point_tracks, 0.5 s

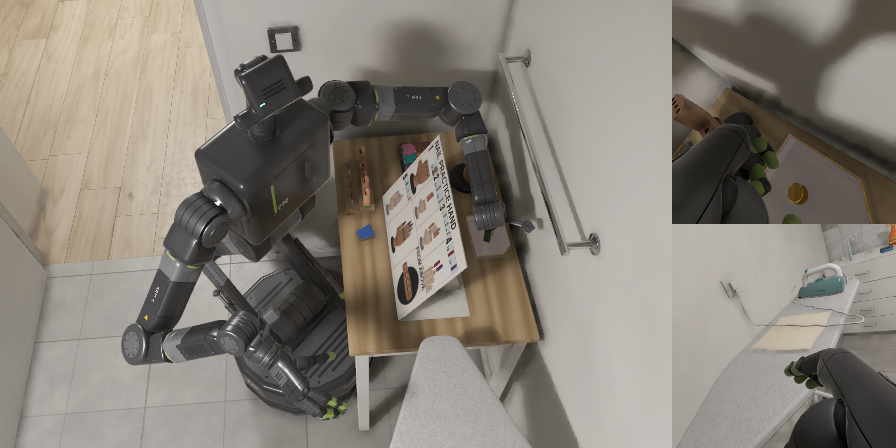R -1 323 1277, 87 17 47, 19 75 -63, 96, tips 15 -12 123, 21 106 124, 4 106 125, -13 107 122, -28 104 102. L 439 12 1764, 3 57 82, -36 77 -52, 30, tips 16 -16 107, 16 -78 107, 6 -43 74, -10 -40 66, -22 -39 59. Base. Camera 1525, -5 -57 -82
0: (281.4, 377.2, 1.221)
1: (329.2, 355.6, 1.314)
2: (340.0, 407.1, 1.241)
3: (0.015, -0.012, 0.123)
4: (0.021, 0.106, 0.124)
5: (0.004, 0.106, 0.125)
6: (-0.013, 0.107, 0.122)
7: (-0.028, 0.104, 0.102)
10: (497.5, 202.1, 1.665)
11: (487.8, 234.3, 1.751)
12: (491.9, 220.6, 1.777)
13: (0.016, -0.016, 0.107)
14: (0.016, -0.078, 0.107)
15: (0.006, -0.043, 0.074)
16: (-0.010, -0.040, 0.066)
17: (-0.022, -0.039, 0.059)
base: (0.000, 0.000, 0.000)

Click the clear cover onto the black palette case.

0: (281.4, 377.2, 1.222)
1: (329.3, 355.6, 1.314)
2: (340.0, 407.1, 1.241)
10: (496.8, 202.6, 1.673)
11: (487.6, 233.6, 1.760)
12: (490.9, 222.0, 1.783)
13: (0.017, -0.021, 0.106)
14: (0.017, -0.073, 0.107)
17: (-0.021, -0.040, 0.059)
